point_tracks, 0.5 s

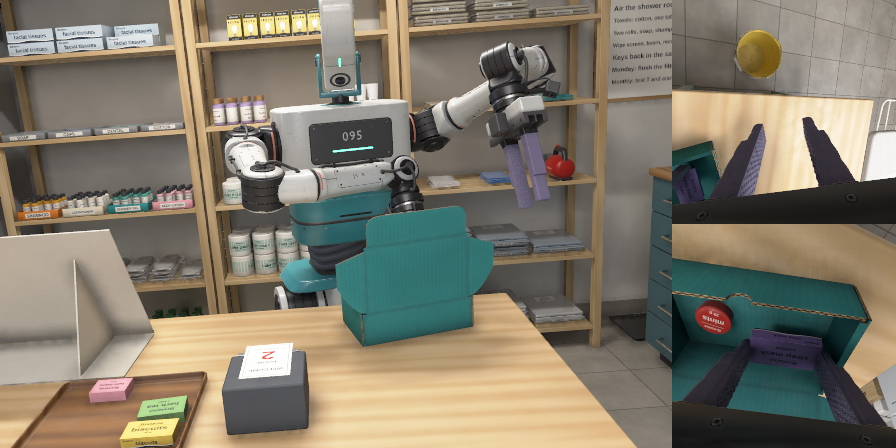R 184 137 1241, 18 95 -25, 97 -12 23, 78. L 348 -46 1082, 18 97 -17, 21 -21 -95, 46. Base. Camera 497, -7 -97 -23
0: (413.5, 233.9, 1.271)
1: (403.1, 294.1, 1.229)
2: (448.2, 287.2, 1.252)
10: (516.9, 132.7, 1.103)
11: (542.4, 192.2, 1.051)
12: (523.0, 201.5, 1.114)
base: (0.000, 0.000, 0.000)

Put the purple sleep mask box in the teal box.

0: (413.6, 252.3, 1.277)
1: (405.7, 312.6, 1.237)
2: (446.9, 305.6, 1.257)
10: (516.6, 133.0, 1.102)
11: (542.1, 192.5, 1.050)
12: (522.7, 201.8, 1.113)
